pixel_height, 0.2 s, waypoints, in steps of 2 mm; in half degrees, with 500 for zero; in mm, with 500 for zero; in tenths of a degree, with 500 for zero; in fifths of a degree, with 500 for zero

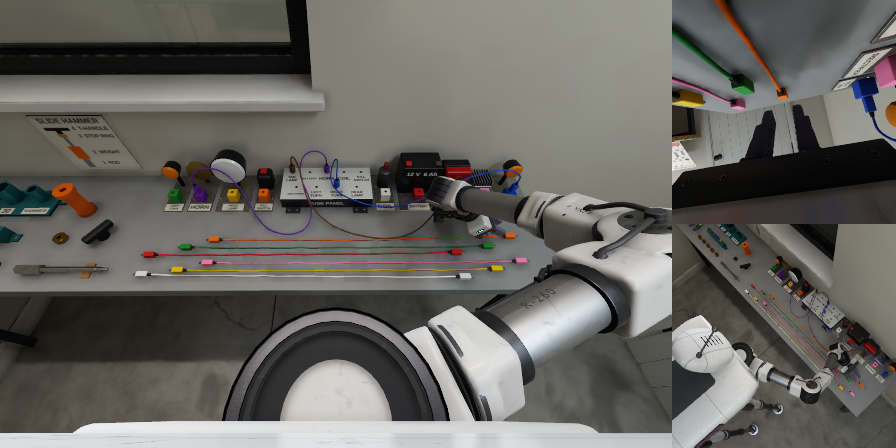R 427 598 411, 82 57 -2, 2 0 100, 24. Base. Head 0 55. Camera 1449, 0 82 57, 100 0 0

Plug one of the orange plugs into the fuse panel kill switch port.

R503228420500500501500 B500499500 E499500
